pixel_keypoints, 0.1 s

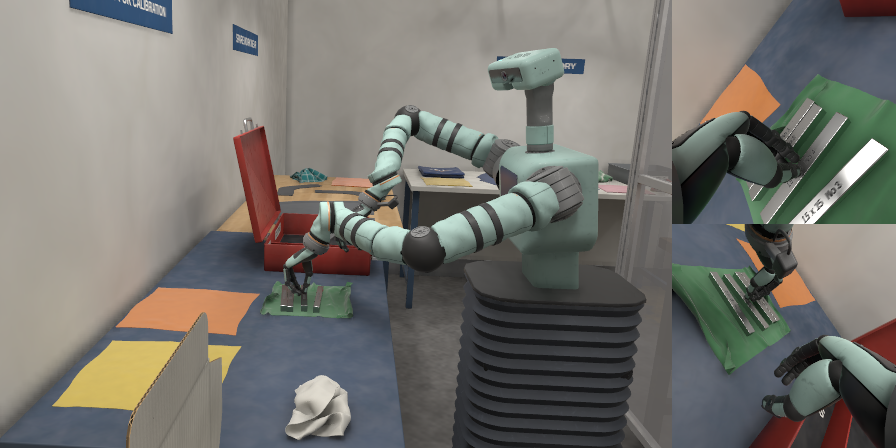R 45 62 1627, 4 97 24, -98 9 -20, 24, tips 13 21 104, 18 58 105, 3 58 105. L -87 162 1489, 10 97 21, 99 -8 -12, 0, tips 12 -31 105, 18 -42 105, 3 -42 105. Base. Camera 528, 4 -97 -23

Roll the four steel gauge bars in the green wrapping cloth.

R514468500526532500507534499t500500500i500500500m500500500 L459525499470595500459596500t501501500i500494500m500494500 B500500500
